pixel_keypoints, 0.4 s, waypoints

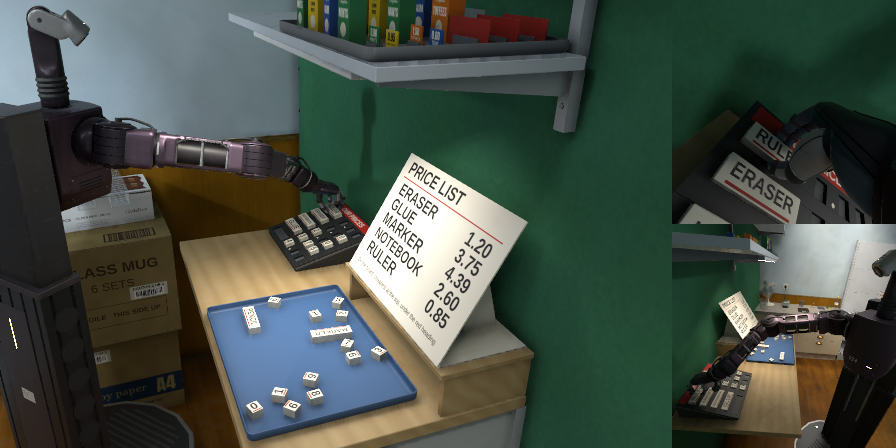R -12 -47 1790, 21 85 48, 91 -36 23, 21, tips 12 23 104, 20 57 105, 5 57 105, -8 36 47, -18 35 43. Base. Camera 758, 1 -92 -40

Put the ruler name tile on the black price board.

R486423500488480499502471500t500496500i500504500m500504500r500500500l500500500 B500500500
